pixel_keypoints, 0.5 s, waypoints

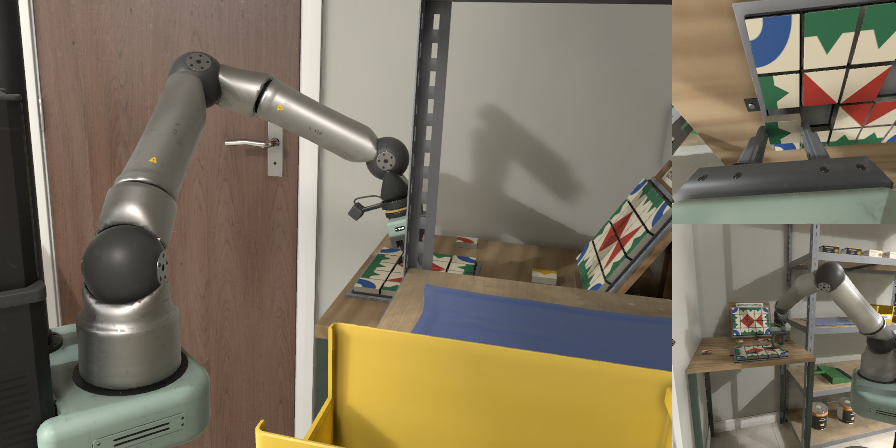R 157 94 1184, 30 94 16, 28 -25 93, 47. Base. Camera 443, 3 -96 -27

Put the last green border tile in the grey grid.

R565501505582600509586585501 B500500500
